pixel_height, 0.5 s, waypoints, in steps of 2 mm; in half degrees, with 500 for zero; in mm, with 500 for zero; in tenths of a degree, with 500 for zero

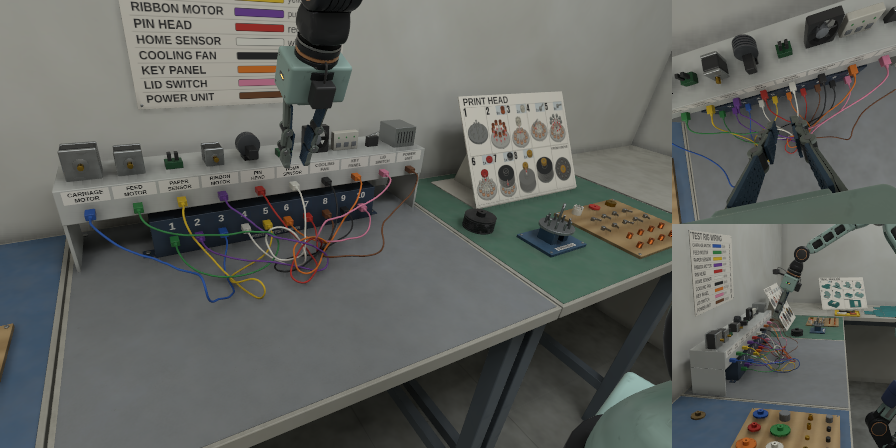R -56 236 671, -18 92 34, 89 0 45, 25. Base. Camera 1263, 3 49 87, 100 -6 0

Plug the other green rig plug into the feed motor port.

R306152513500500500500 B500500500
